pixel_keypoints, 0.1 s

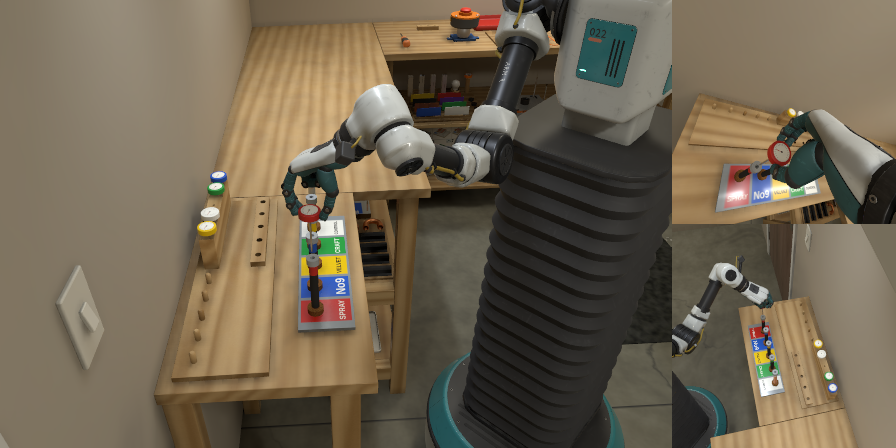R -46 -25 970, -7 83 56, -92 -27 28, 34, tips 15 21 124, 24 70 126, 6 70 125, -10 42 59, -22 40 54. Base. Camera 784, -3 -82 -57

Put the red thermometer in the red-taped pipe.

R476392508484489509463480505t501506499i499496499m500498499r500500500l500500500 B500500500
